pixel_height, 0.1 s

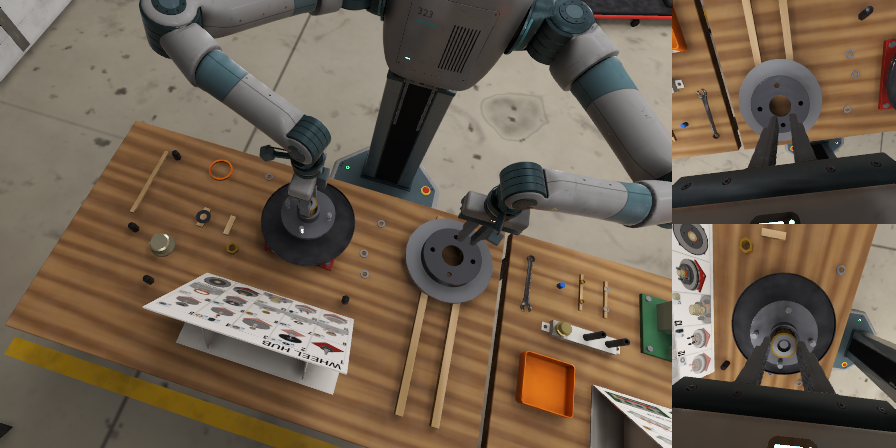R -16 859 427, 0 100 0, 28 0 96, 44. L 372 841 334, 0 100 0, -96 0 29, 20. Base. Camera 1044, 6 92 39, 100 -6 0

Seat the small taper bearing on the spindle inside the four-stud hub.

R307203172500500500490 L467236203 B500500500
